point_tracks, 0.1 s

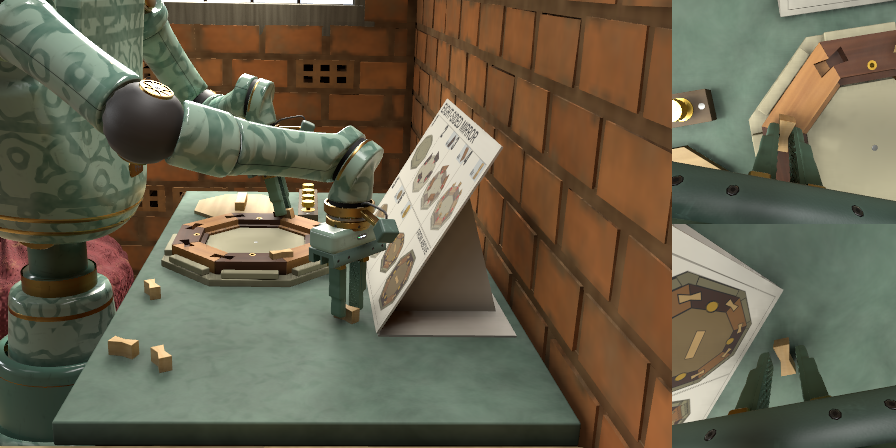R 16 114 1129, -2 96 30, -68 21 -71, 27. L -100 -30 1485, 24 95 19, -35 27 -90, 13. Base. Camera 1284, 2 -96 -29
0: (348.0, 222.3, 1.093)
1: (357.1, 298.6, 1.145)
2: (335.1, 307.8, 1.112)
10: (264.7, 144.3, 1.462)
11: (277.8, 208.9, 1.470)
12: (285.1, 204.5, 1.499)
base: (0.000, 0.000, 0.000)

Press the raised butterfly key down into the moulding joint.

0: (348.0, 222.4, 1.093)
1: (357.1, 298.7, 1.145)
2: (335.1, 307.8, 1.112)
10: (265.1, 144.5, 1.463)
11: (279.6, 208.2, 1.477)
12: (284.1, 205.5, 1.495)
